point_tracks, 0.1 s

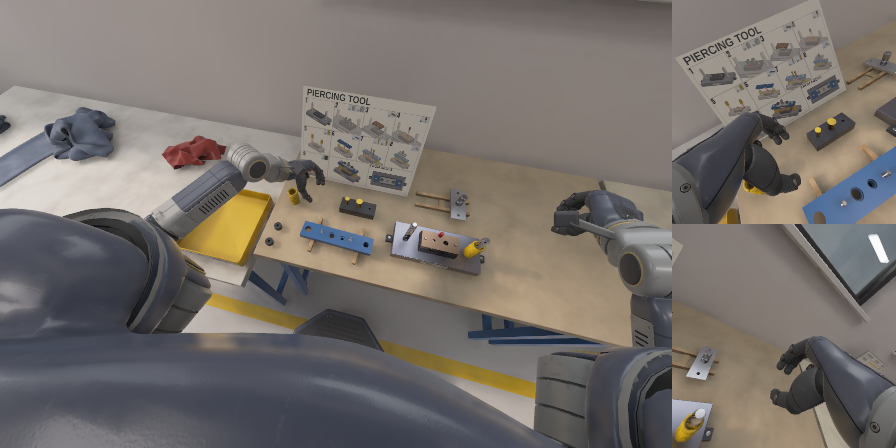R 488 -11 481, 18 18 97, 50 -86 7, 30, tips 15 24 125, 24 69 125, 7 70 125, -10 40 66, -22 39 59. L -65 -105 687, 32 57 76, -41 80 -43, 55, tips 15 -12 125, 24 -81 126, 7 -82 126, -10 -40 66, -22 -39 59. Base. Head 14 62. Camera 693, 0 -47 -88
0: (620.8, 203.1, 0.365)
1: (556.9, 228.0, 0.480)
2: (567.0, 208.0, 0.483)
3: (0.015, 0.024, 0.125)
4: (0.024, 0.069, 0.125)
5: (0.007, 0.070, 0.125)
6: (-0.010, 0.040, 0.066)
7: (-0.022, 0.039, 0.059)
10: (296.2, 157.9, 0.595)
11: (308.1, 198.0, 0.670)
12: (319.1, 179.9, 0.703)
13: (0.015, -0.012, 0.125)
14: (0.024, -0.081, 0.126)
15: (0.007, -0.082, 0.126)
16: (-0.010, -0.040, 0.066)
17: (-0.022, -0.039, 0.059)
base: (0.000, 0.000, 0.000)
head: (0.247, 1.082)

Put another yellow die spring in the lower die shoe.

0: (620.5, 203.1, 0.365)
1: (556.7, 228.1, 0.480)
2: (566.9, 207.9, 0.483)
3: (0.014, 0.024, 0.125)
6: (-0.010, 0.040, 0.065)
7: (-0.021, 0.039, 0.059)
10: (281.1, 149.5, 0.599)
11: (294.5, 190.3, 0.675)
12: (306.1, 172.7, 0.707)
14: (0.024, -0.082, 0.126)
17: (-0.021, -0.039, 0.059)
head: (0.247, 1.080)
